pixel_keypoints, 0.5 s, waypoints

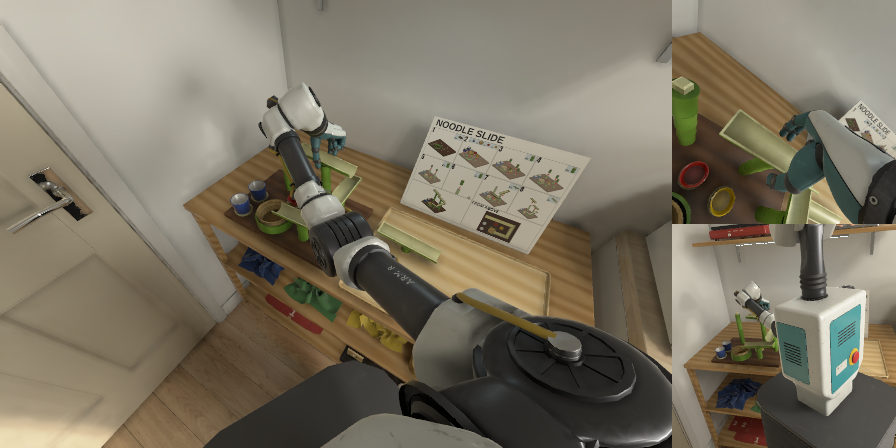R -31 -196 755, 0 65 76, 53 -64 55, 61, tips 15 9 125, 24 85 126, 7 85 125, -10 40 61, -22 40 55. Base. Head -29 47. Camera 1450, 2 -66 -75

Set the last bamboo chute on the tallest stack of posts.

R487336491482405495495387489t500500500i500499500m500501500r500500504l500499504 B500500500
